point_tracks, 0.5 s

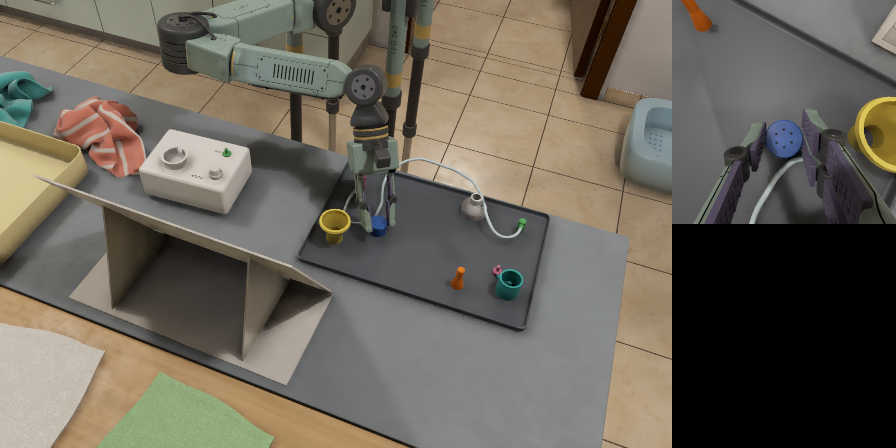R 79 -11 1201, 10 95 29, -98 15 -15, 33. Camera 938, 2 -65 -76
0: (371.8, 154.1, 1.167)
1: (391.1, 215.0, 1.205)
2: (363.5, 219.2, 1.197)

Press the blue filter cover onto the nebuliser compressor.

0: (367.3, 134.6, 1.136)
1: (377.3, 199.3, 1.171)
2: (366.6, 200.7, 1.168)
